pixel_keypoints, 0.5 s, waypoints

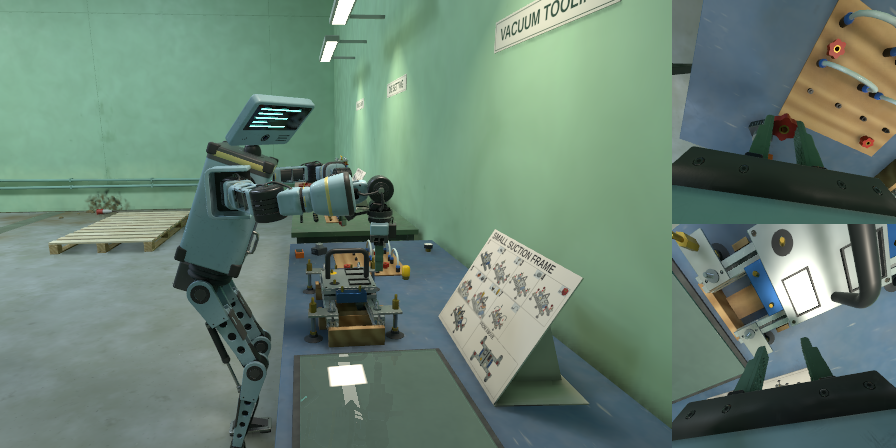R 120 110 1186, 1 98 20, 13 -20 97, 46. L 30 -8 1912, 1 98 19, 32 18 -93, 28. Base. Camera 529, -1 -98 -20

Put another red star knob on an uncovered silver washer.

R544467590546530591543522587 L505456500506496507505496493 B500500500
